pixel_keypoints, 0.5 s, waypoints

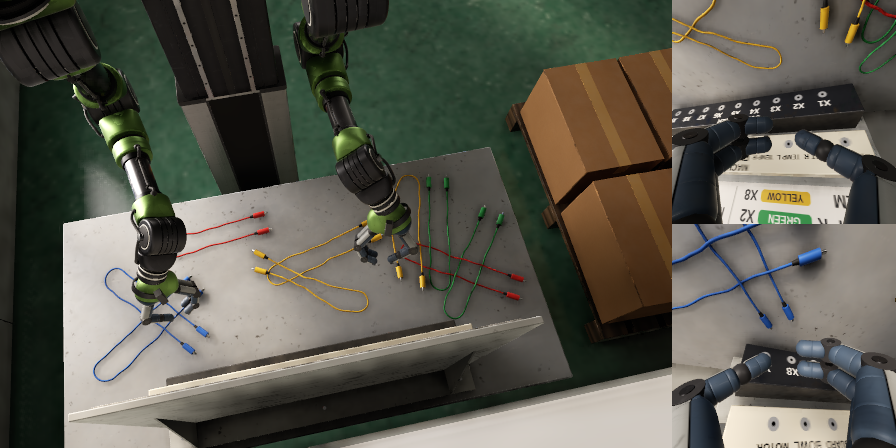R -353 205 1186, 22 64 73, 82 -53 22, 24, tips 0 -21 129, 12 20 130, -12 20 130. L 101 83 1145, -7 81 58, 99 12 -4, 21, tips 0 19 128, 12 -19 130, -12 -19 130. Base. Camera 2153, 0 -38 -93

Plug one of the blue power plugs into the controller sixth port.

R334627537350666544364641548t500500500i500499500m500499500 L554490499557559499536554499t500502501i500499501m500499501
